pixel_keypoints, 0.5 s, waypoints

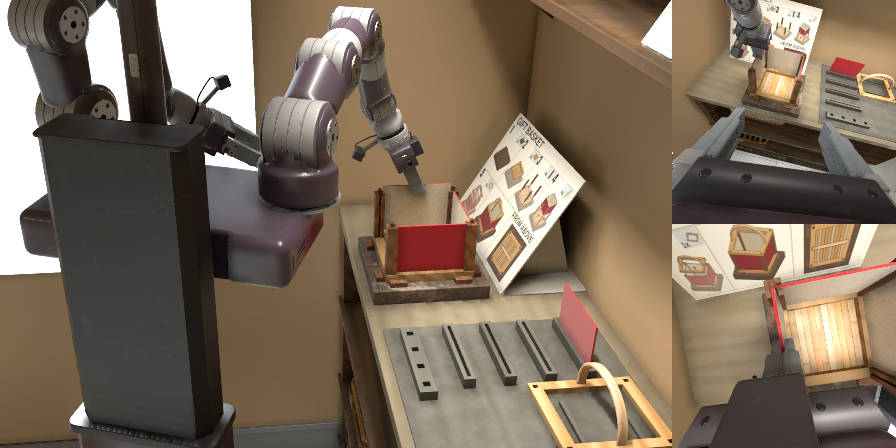R 184 -81 1815, 42 79 45, 11 45 -89, 4. L -149 -140 1581, 82 40 41, 21 45 -87, 94. Base. Camera 1762, 0 -89 -45

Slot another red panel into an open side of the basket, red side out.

R559392505579455503580459507 L370351500 B500500500
